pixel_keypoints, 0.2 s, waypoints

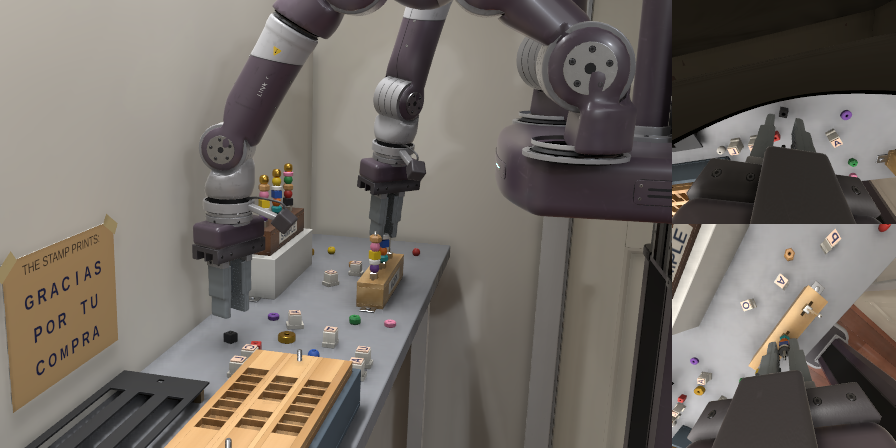R 80 9 1334, -9 94 34, 84 -11 53, 17. L -148 113 1104, -2 97 24, 59 -18 79, 26. Base. Camera 424, 2 -97 -23

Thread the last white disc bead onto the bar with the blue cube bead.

R554405500533510497558504503 L393495500 B500500500
